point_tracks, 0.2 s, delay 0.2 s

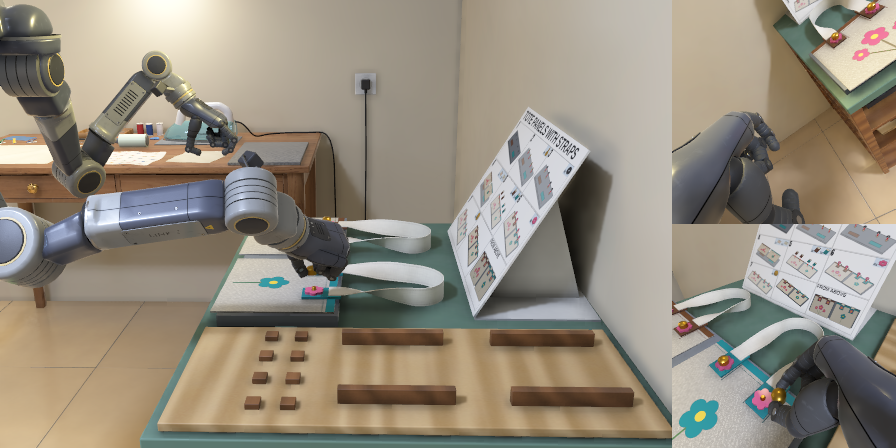R -35 69 1082, -15 61 78, 93 -17 31, 5, tips 15 32 124, 16 59 125, 7 45 63, -10 43 56, -22 42 50. L -289 -156 1641, 2 95 30, -100 0 5, 30, tips 16 -16 107, 16 -78 108, 6 -44 74, -10 -40 66, -21 -39 60. Base. Camera 473, -1 -95 -30
0: (322.6, 219.4, 0.989)
1: (304.3, 269.2, 1.078)
2: (319.7, 266.1, 1.086)
3: (0.015, 0.032, 0.124)
4: (0.016, 0.059, 0.125)
5: (0.007, 0.045, 0.063)
6: (-0.010, 0.043, 0.056)
7: (-0.022, 0.042, 0.050)
10: (207.2, 104.2, 1.605)
11: (200.3, 156.0, 1.642)
12: (221.5, 155.9, 1.640)
13: (0.016, -0.016, 0.107)
14: (0.016, -0.078, 0.108)
15: (0.006, -0.044, 0.074)
16: (-0.010, -0.040, 0.066)
17: (-0.021, -0.039, 0.060)
base: (0.000, 0.000, 0.000)

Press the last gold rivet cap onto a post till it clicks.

0: (334.2, 236.6, 1.001)
1: (314.7, 278.0, 1.097)
2: (327.0, 276.5, 1.102)
3: (0.017, 0.044, 0.120)
4: (0.017, 0.048, 0.122)
5: (0.007, 0.045, 0.064)
6: (-0.010, 0.044, 0.056)
10: (207.1, 104.2, 1.605)
11: (200.2, 156.0, 1.642)
12: (221.5, 155.8, 1.640)
13: (0.016, -0.015, 0.107)
